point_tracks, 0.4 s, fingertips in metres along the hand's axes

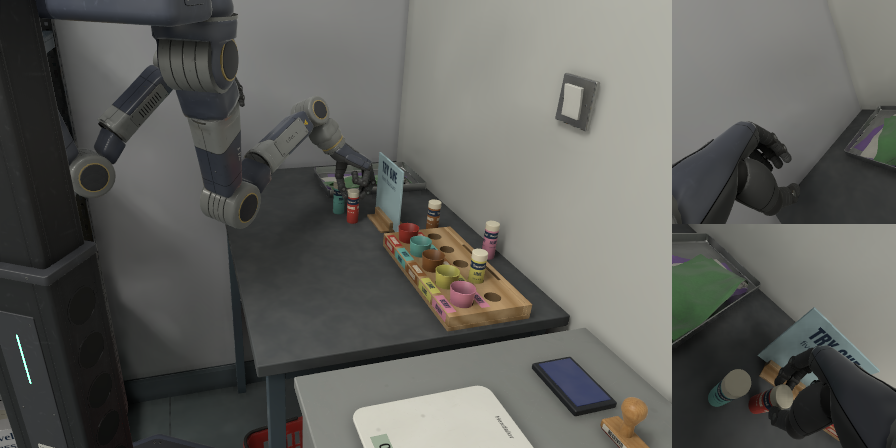R 44 -77 1330, -1 92 39, 96 -10 26, 24, tips 15 27 124, 24 66 125, 6 65 125, -10 40 61, -20 39 55. L -258 -302 1380, 29 66 70, -21 75 -62, 28, tips 15 -25 125, 21 -68 126, 4 -68 125, -12 -69 121, -27 -71 109. Base. Camera 1451, 3 -90 -44
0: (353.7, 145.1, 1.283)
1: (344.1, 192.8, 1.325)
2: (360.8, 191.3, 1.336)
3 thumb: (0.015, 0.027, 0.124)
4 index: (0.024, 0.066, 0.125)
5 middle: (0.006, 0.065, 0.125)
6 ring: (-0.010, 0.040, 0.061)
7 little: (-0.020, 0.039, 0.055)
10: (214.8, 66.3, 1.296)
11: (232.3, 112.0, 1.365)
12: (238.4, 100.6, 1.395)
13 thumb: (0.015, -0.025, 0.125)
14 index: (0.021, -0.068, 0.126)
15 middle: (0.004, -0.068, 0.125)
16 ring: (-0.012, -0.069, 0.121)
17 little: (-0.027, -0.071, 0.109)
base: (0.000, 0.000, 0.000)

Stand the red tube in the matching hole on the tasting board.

0: (353.8, 141.1, 1.279)
1: (347.0, 188.8, 1.322)
2: (358.2, 187.8, 1.330)
3 thumb: (0.016, 0.034, 0.123)
4 index: (0.024, 0.063, 0.125)
5 middle: (0.006, 0.061, 0.123)
6 ring: (-0.010, 0.040, 0.059)
7 little: (-0.021, 0.040, 0.054)
10: (214.8, 66.3, 1.296)
11: (232.2, 112.1, 1.365)
12: (238.4, 100.6, 1.395)
13 thumb: (0.015, -0.025, 0.124)
14 index: (0.021, -0.069, 0.126)
